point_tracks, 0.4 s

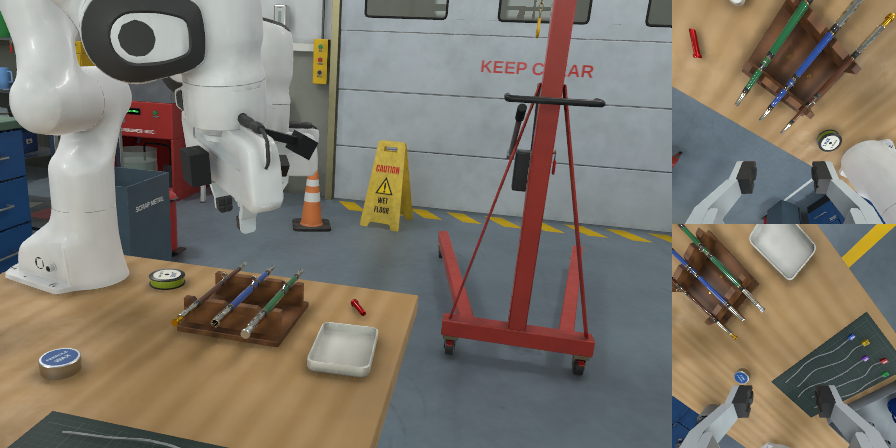R -120 -16 706, 0 91 42, 52 36 -77, 54. L -133 -52 1021, -9 96 25, -90 3 -43, 48. Camera 1241, 4 -96 -28
0: (225.7, 109.6, 0.655)
1: (221.6, 199.3, 0.735)
2: (246.0, 220.8, 0.677)
10: (261.4, 122.4, 0.991)
11: (237.7, 193.0, 1.007)
12: (276.0, 192.8, 1.036)

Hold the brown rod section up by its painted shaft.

0: (205.4, 123.5, 0.680)
1: (202.7, 210.5, 0.753)
2: (231.2, 223.8, 0.720)
10: (241.9, 143.0, 0.968)
11: (219.7, 213.3, 0.993)
12: (253.4, 215.8, 1.001)
